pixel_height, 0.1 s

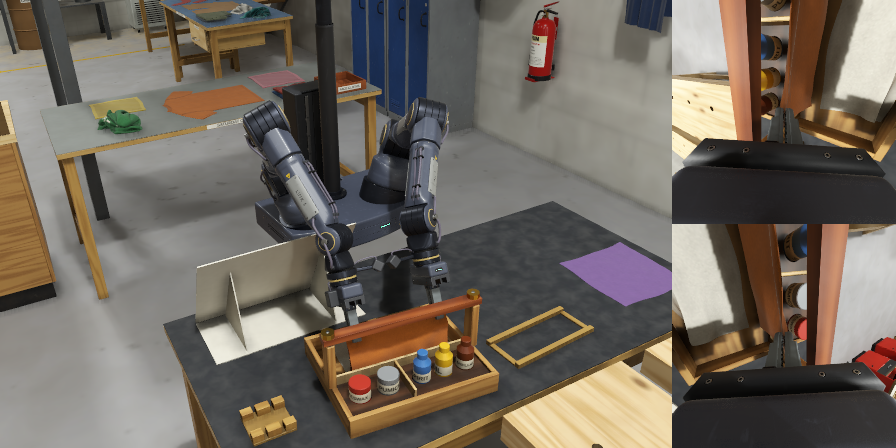R 3 919 1158, 17 87 -46, 31 -49 -81, 3. L 199 919 1233, 17 87 -46, -31 49 82, 2. Base. Camera 1060, -2 48 88, 100 4 0

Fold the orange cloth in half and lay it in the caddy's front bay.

R354338134499500499501 L437315133499500500498 B500500500
